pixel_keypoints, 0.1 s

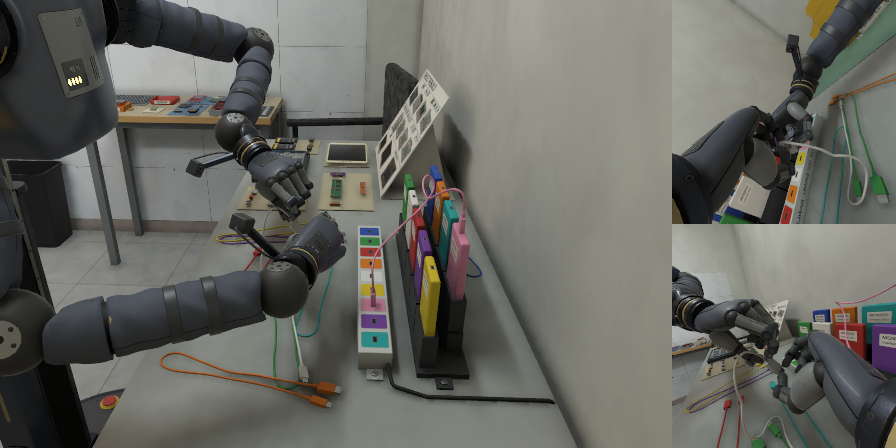R -56 21 887, -26 6 96, 74 -63 24, 4, tips 18 33 106, 19 58 108, 6 46 62, -10 43 56, -22 42 51. L -68 -4 881, 50 86 12, -35 8 93, 4, tips 17 -32 106, 18 -59 107, 6 -43 74, -10 -40 65, -21 -39 60. Base. Camera 1265, 1 -90 -44

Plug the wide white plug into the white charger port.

R483512499463522500471511499t501507496i501492495m500500500r500500500l500500500 L424405499458497497461496502t500497501i500504501m500500501r500501500l500500501 B500500500
